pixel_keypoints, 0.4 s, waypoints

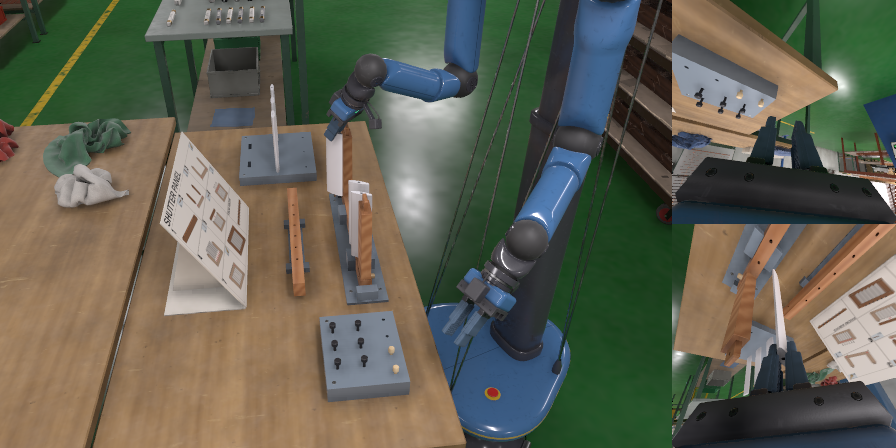R -9 -236 1535, -40 54 74, -58 48 -66, 11. L 230 212 1133, -55 82 16, 52 49 -70, 24. Base. Camera 982, -2 -81 -59

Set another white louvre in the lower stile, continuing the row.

R533341453511389449508395452 L655588500 B500500500
